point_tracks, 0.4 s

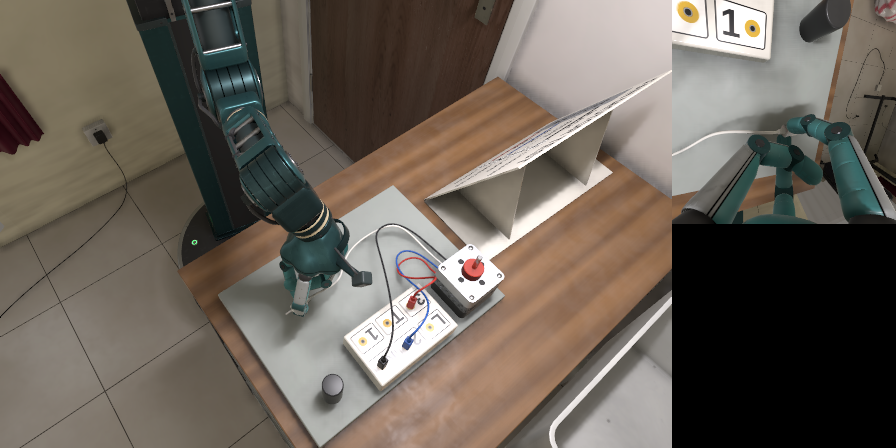R -49 122 735, -16 78 60, -95 5 -32, 21, tips 0 29 104, 11 7 149, -12 7 149. Base. Camera 1607, 2 -54 -84
0: (314.5, 242.4, 0.662)
1: (316.5, 298.1, 0.741)
2: (291.8, 300.8, 0.728)
3: (0.000, 0.029, 0.104)
4: (0.011, 0.007, 0.149)
5: (-0.012, 0.007, 0.149)
base: (0.000, 0.000, 0.000)

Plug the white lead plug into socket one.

0: (314.6, 254.2, 0.628)
1: (341.5, 313.4, 0.694)
2: (325.1, 314.5, 0.700)
4: (-0.002, -0.001, 0.140)
5: (0.002, -0.001, 0.140)
